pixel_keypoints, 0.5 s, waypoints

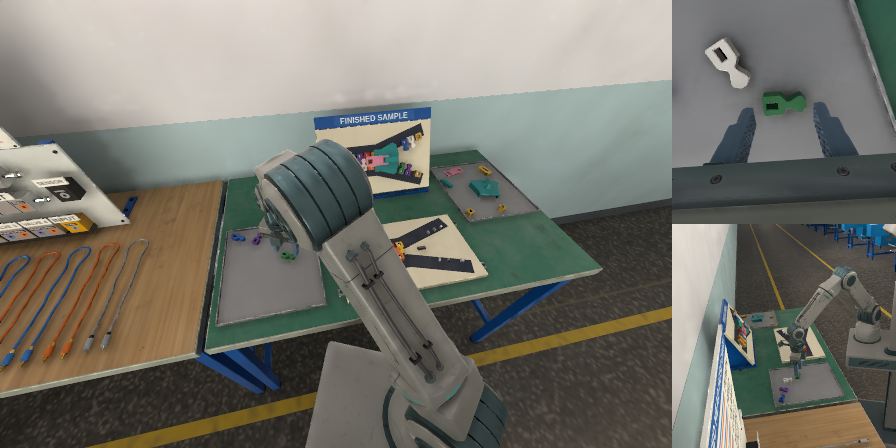R -154 80 758, 0 66 75, 97 18 -16, 53. Base. Head 12 49. Camera 669, 0 -66 -75

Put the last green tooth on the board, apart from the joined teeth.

R445507527441539525462546525 B500500500
